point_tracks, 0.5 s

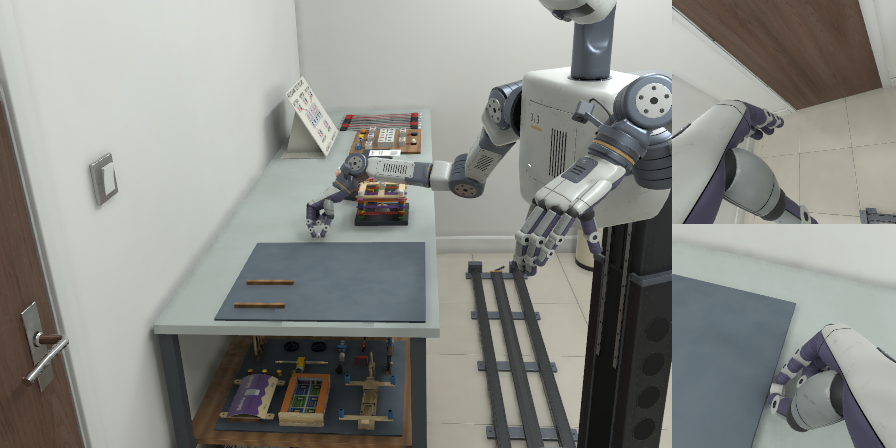R -49 25 1941, -4 99 -13, -98 -2 19, 2, tips 15 35 124, 15 60 126, 7 44 72, -10 40 64, -21 39 58. L 303 40 926, 6 93 37, 95 -16 26, 96, tips 15 12 123, 21 -106 124, 4 -106 125, -13 -107 122, -28 -104 102. Base. Camera 761, -6 -93 -37
0: (319.6, 190.4, 1.957)
1: (321.4, 231.9, 1.939)
2: (313.9, 231.8, 1.943)
3: (0.015, 0.035, 0.124)
4: (0.015, 0.060, 0.126)
5: (0.007, 0.044, 0.072)
6: (-0.010, 0.040, 0.064)
7: (-0.021, 0.039, 0.058)
10: (563.6, 167.9, 0.882)
11: (593.9, 245.2, 0.941)
12: (520.1, 259.8, 0.911)
13: (0.015, 0.012, 0.123)
14: (0.021, -0.106, 0.124)
15: (0.004, -0.106, 0.125)
16: (-0.013, -0.107, 0.122)
17: (-0.028, -0.104, 0.102)
base: (0.000, 0.000, 0.000)

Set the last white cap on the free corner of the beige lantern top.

0: (315.2, 189.8, 1.896)
1: (320.1, 231.5, 1.923)
2: (313.2, 231.4, 1.927)
3: (0.015, 0.037, 0.123)
4: (0.016, 0.059, 0.125)
5: (0.006, 0.044, 0.072)
7: (-0.021, 0.039, 0.059)
10: (563.5, 168.0, 0.882)
11: (593.8, 245.3, 0.941)
12: (520.0, 259.9, 0.911)
